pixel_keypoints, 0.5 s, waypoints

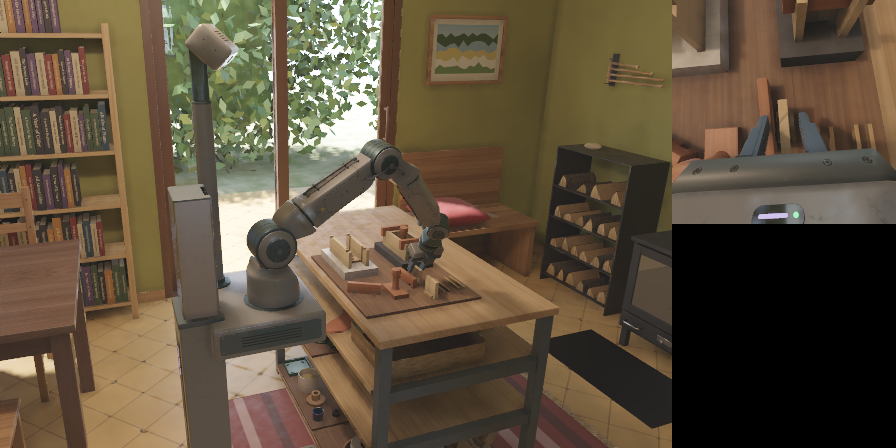R 278 151 2020, -20 64 74, 93 -11 35, 38. Base. Camera 863, 1 -95 -32

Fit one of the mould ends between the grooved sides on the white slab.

R590534501577566504581565498
